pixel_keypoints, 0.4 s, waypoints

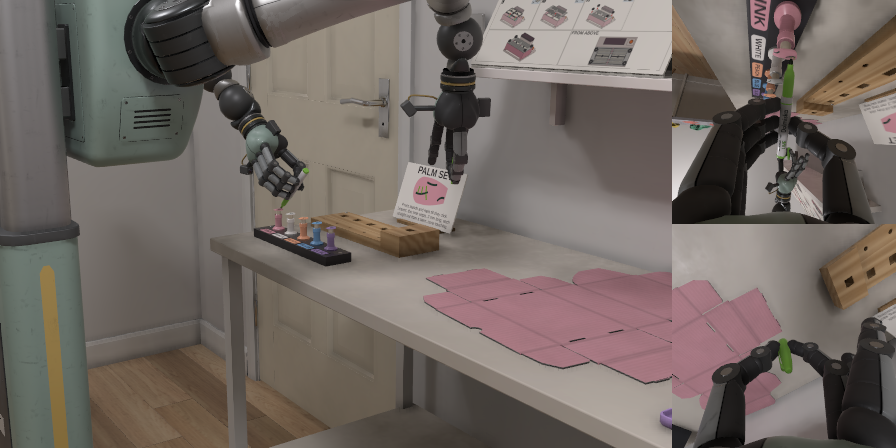R 208 -90 1528, 0 94 33, -8 -33 94, 5, tips 0 -12 144, 23 89 140, 0 10 146, -23 78 145. L -88 -80 1772, 53 77 -36, 71 -17 69, 6, tips 0 13 144, 23 -11 146, 0 -11 146, -23 -11 147. Base. Camera 448, -1 -97 -23

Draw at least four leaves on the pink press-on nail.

R619322500618425502615420498t500530481i500501499m500455464 L427373499460436498453438501t500470482i500519491m500519491r500520490 B500500500
